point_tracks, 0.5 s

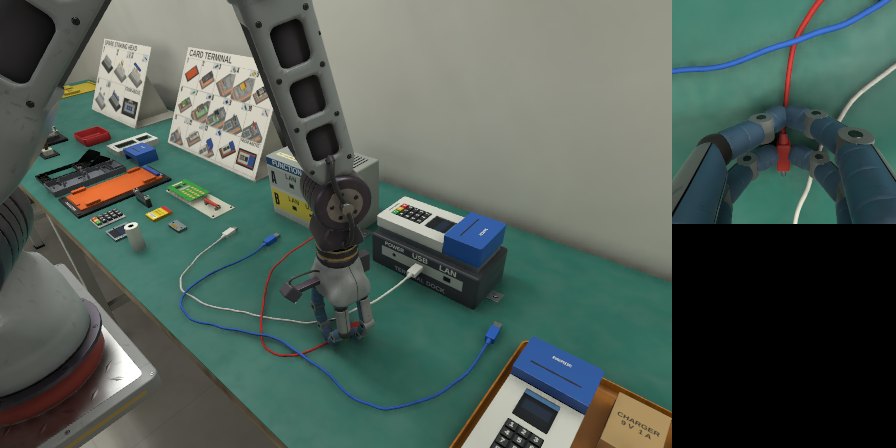R 8 170 668, 4 84 54, -57 -43 71, 0, tips 18 -3 146, 18 6 147, -18 10 146, -18 -12 146. Base. Camera 525, -6 -83 -55
0: (337.4, 271.2, 0.603)
1: (343.9, 333.5, 0.661)
2: (336.7, 325.9, 0.675)
3: (0.018, -0.003, 0.146)
4: (0.018, 0.006, 0.147)
5: (-0.018, 0.010, 0.146)
6: (-0.018, -0.012, 0.146)
base: (0.000, 0.000, 0.000)

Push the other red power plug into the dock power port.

0: (337.1, 266.1, 0.599)
1: (343.8, 329.4, 0.656)
2: (336.2, 322.1, 0.670)
3: (0.018, 0.025, 0.127)
4: (0.018, -0.034, 0.117)
5: (-0.018, -0.028, 0.120)
6: (-0.018, 0.027, 0.120)
